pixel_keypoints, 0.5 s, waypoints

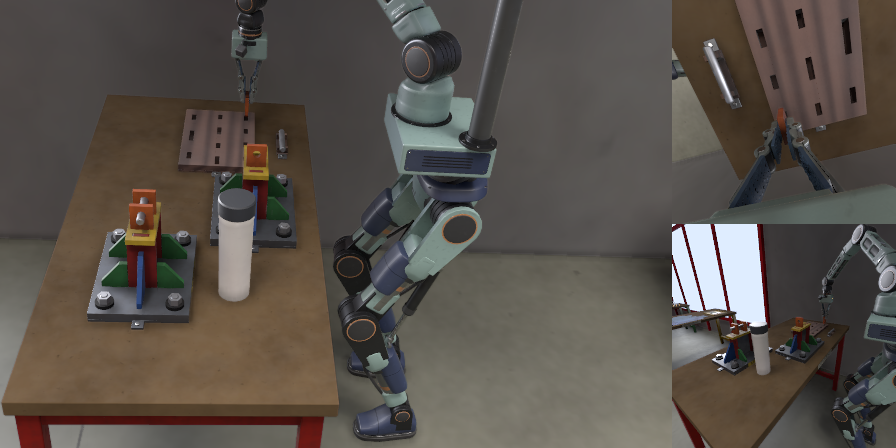R -252 -366 2247, -10 82 57, -99 -4 -12, 9. Base. Camera 1839, 10 -82 -56

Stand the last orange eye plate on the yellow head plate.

R416247435417311434411309439 B500500500
